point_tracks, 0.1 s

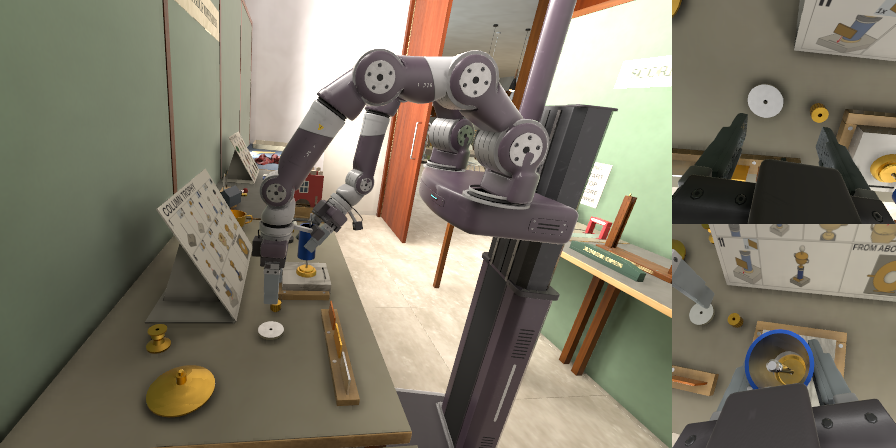R -82 49 899, -66 75 -5, -45 -35 82, 53. L -138 139 723, -11 94 33, -6 -34 94, 78. Base. Camera 484, 11 -94 -33
0: (334.1, 208.3, 0.905)
1: (310.2, 246.2, 0.869)
2: (300.2, 235.8, 0.928)
10: (274.9, 235.8, 0.683)
11: (275.0, 275.2, 0.769)
12: (269.7, 298.5, 0.676)
base: (0.000, 0.000, 0.000)

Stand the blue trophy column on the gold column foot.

0: (333.6, 215.2, 0.912)
1: (309.2, 252.2, 0.880)
2: (300.6, 242.9, 0.932)
10: (274.8, 235.8, 0.683)
11: (274.9, 275.2, 0.769)
12: (269.6, 298.5, 0.677)
